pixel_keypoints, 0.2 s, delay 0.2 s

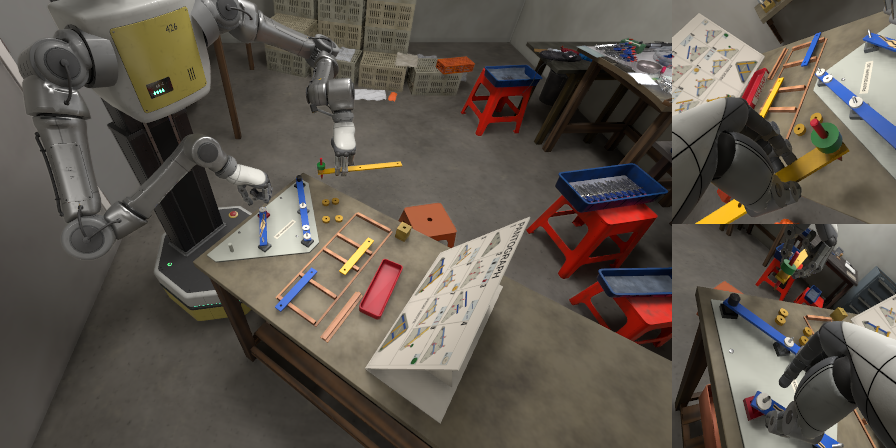R -236 -73 1040, -3 66 75, 99 -10 13, 17, tips 15 27 135, 16 74 136, 7 47 80, -11 44 71. L 11 -178 1109, -3 66 75, -16 -74 65, 16, tips 16 -33 134, 25 -65 135, 7 -65 135, -11 -47 61. Base. Camera 822, 3 -66 -75

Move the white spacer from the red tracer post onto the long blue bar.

R419425518420470517429468516t500499500i499499500m500500500r500500500 L504370500501413496503420504t496484495i499508497m499508496r500500500 B500500500
